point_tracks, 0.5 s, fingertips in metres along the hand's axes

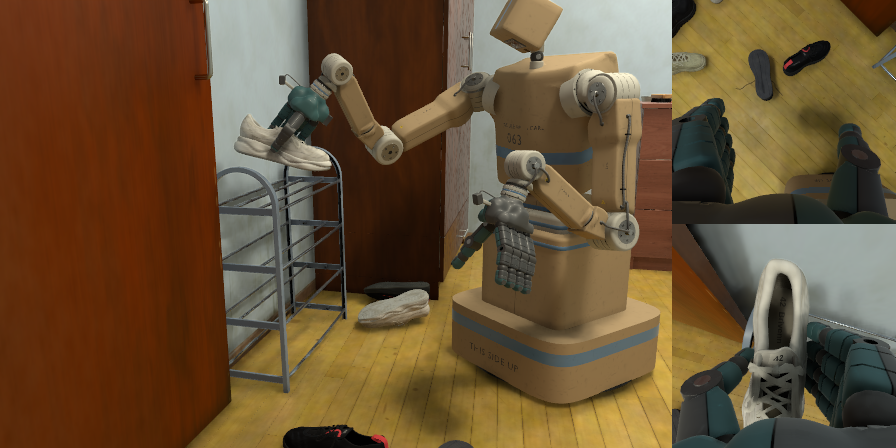R -164 -239 1743, -63 75 20, 1 -25 97, 67, tips 0 -53 180, 43 41 183, 14 41 183, -14 41 183, -43 41 183. L 358 108 1425, -35 94 0, -49 -18 85, 156, tips 0 97 180, 43 -93 183, 14 -93 183, -14 -93 183, -43 -93 183. Camera 894, -2 -98 -22
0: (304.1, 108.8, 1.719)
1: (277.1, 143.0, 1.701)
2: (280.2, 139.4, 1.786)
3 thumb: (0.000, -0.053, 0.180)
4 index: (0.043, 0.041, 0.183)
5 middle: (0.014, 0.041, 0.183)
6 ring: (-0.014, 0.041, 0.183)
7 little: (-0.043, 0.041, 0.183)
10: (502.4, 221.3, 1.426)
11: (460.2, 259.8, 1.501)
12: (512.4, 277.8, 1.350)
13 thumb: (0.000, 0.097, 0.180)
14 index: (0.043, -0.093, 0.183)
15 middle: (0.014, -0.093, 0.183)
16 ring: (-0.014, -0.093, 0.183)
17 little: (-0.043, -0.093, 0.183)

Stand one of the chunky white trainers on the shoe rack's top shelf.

0: (285.2, 124.2, 1.774)
1: (263.9, 160.6, 1.776)
2: (272.0, 157.7, 1.845)
3 thumb: (0.000, -0.025, 0.175)
4 index: (0.043, 0.027, 0.180)
5 middle: (0.014, 0.028, 0.181)
6 ring: (-0.014, 0.028, 0.181)
7 little: (-0.043, 0.027, 0.181)
10: (502.4, 221.2, 1.426)
11: (460.2, 259.7, 1.500)
12: (512.4, 277.8, 1.350)
